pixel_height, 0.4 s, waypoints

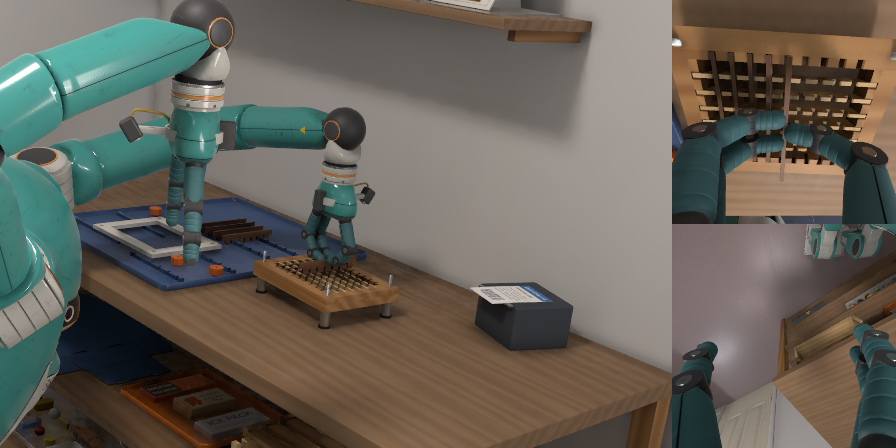R -133 368 1245, 0 100 0, -20 0 98, 126, tips 0 -75 146, 12 74 147, -12 74 147. L 49 566 1813, 0 100 0, 62 0 -78, 0, tips 0 9 129, 12 -7 130, -12 -7 130. Base. Camera 637, 3 26 96, 99 -11 0

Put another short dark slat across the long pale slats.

R185231270 L328266065504500494500t500482486i500515491m500514491 B500500500
